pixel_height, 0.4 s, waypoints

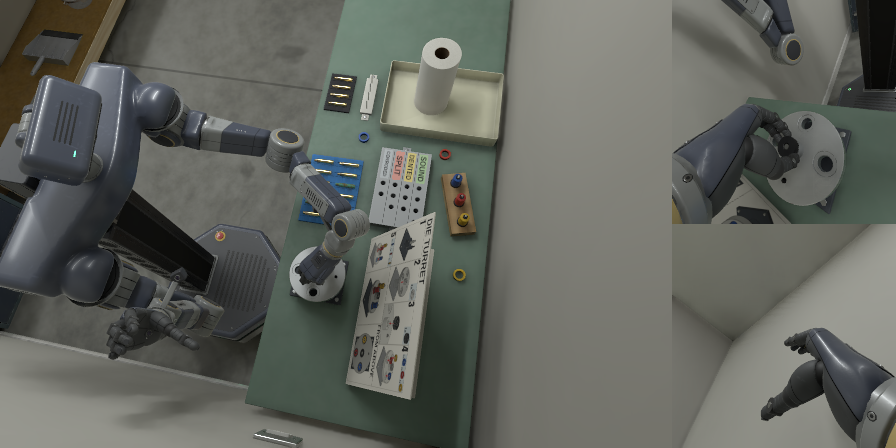R -323 715 63, 76 -50 -41, -52 -85 9, 96, tips 15 -12 123, 21 106 124, 4 106 125, -13 107 122, -28 104 102. L -125 1172 284, 0 100 -1, 80 1 60, 26, tips 21 -27 124, 24 -68 125, 5 -66 125, -10 -43 56, -22 -42 51. Base. Camera 1271, -6 94 34, 100 6 0

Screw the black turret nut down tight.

R162338557t500500500r500500500 L315269099501499499486t495493498i499504499m501502499r499500500l500500500 B500500500
